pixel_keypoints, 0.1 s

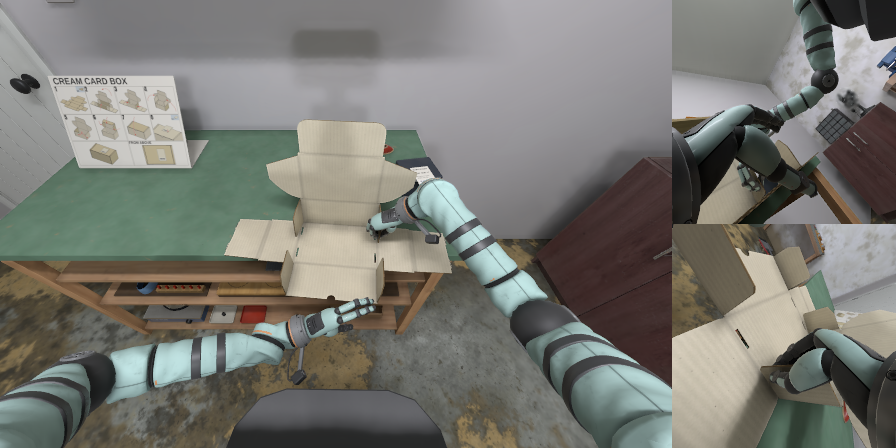R 115 28 676, 0 42 91, -100 -1 0, 0, tips 14 32 104, 18 42 104, 5 41 104. L 51 204 538, 86 6 51, -40 69 60, 81, tips 13 10 103, 18 -89 104, 4 -90 106. Base. Head 1 44. Camera 1390, 0 -65 -76

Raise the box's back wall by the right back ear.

R548485503544515502537515502t505519492i499494498m499491495 L477659563516659546534632557t500500500i501499500 B500500500
